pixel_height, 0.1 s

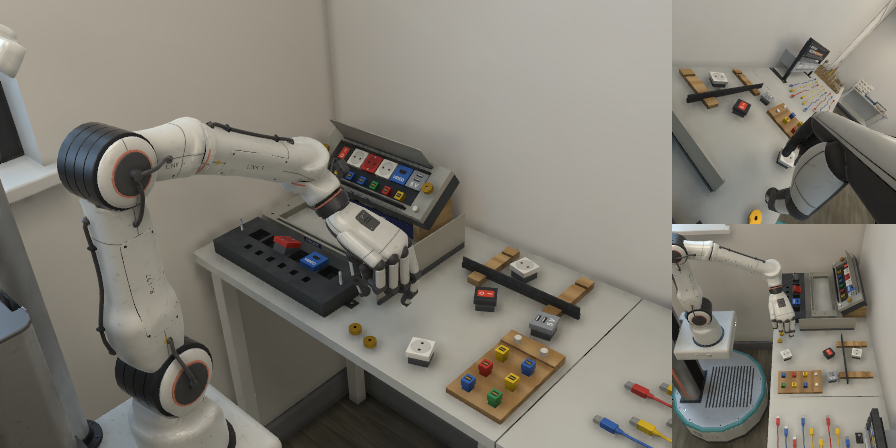R 30 824 1103, 2 100 -2, 89 -2 -46, 40, tips 21 24 176, 21 109 178, 9 62 105, -14 57 93, -30 55 85. Base. Camera 929, -4 52 85, 100 8 0

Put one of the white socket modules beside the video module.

R404308097501496501501t500500500i500500500m500500500r500500500l500500500 B500500500
